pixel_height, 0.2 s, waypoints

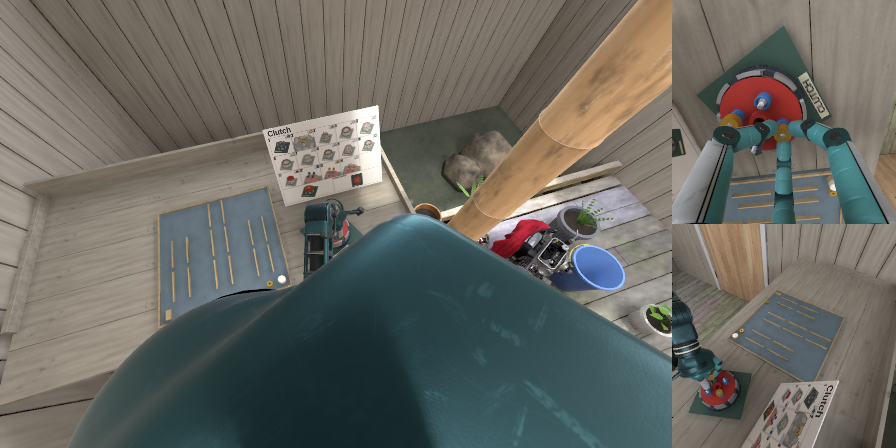R -16 792 377, 0 100 0, -36 0 -93, 15, tips 0 -17 152, 13 7 152, -14 8 152. Base. Head -53 63. Camera 885, 0 89 46, 100 0 0

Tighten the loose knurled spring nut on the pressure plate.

R330231093499539500485t500522488i476486482m525485483 B500500500 E501500
